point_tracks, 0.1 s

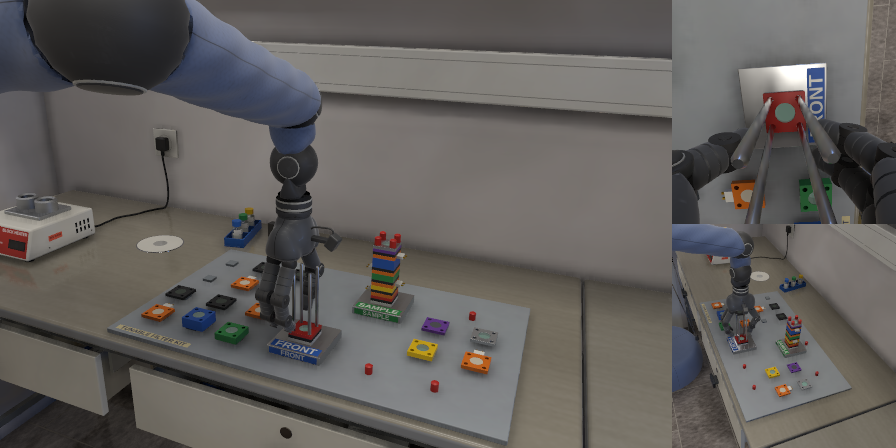R -73 149 969, -2 94 34, -50 28 -82, 55, tips 0 -40 177, 15 38 178, -15 38 178. Base. Camera 552, 2 -94 -34
0: (293.1, 244.7, 0.928)
1: (304.8, 299.4, 1.000)
2: (281.0, 317.0, 0.939)
3: (0.000, -0.040, 0.177)
4: (0.015, 0.038, 0.178)
5: (-0.015, 0.038, 0.178)
base: (0.000, 0.000, 0.000)

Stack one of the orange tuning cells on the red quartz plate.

0: (279.5, 239.6, 0.948)
1: (294.5, 294.8, 1.016)
2: (264.0, 309.3, 0.961)
5: (-0.015, 0.039, 0.178)
